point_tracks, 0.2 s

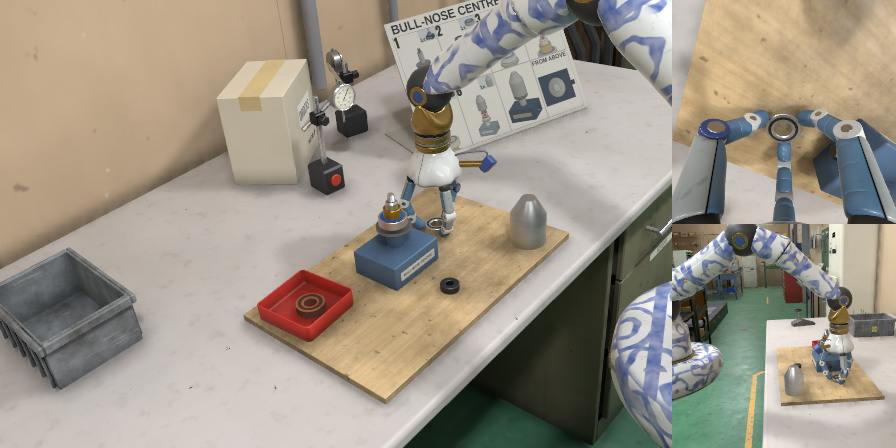R 178 -4 1301, 12 84 53, -65 47 -60, 39, tips 0 -28 147, 23 13 147, -24 14 147. Base. Camera 736, -12 -84 -53
0: (432.7, 160.6, 1.237)
1: (445.3, 212.9, 1.319)
2: (426.2, 228.5, 1.283)
3: (0.000, -0.028, 0.147)
4: (0.023, 0.013, 0.147)
5: (-0.024, 0.014, 0.147)
base: (0.000, 0.000, 0.000)

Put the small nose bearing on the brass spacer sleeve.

0: (432.6, 160.8, 1.237)
1: (442.7, 215.2, 1.314)
2: (428.8, 226.5, 1.288)
3: (0.000, -0.021, 0.144)
4: (0.015, 0.008, 0.143)
5: (-0.018, 0.010, 0.144)
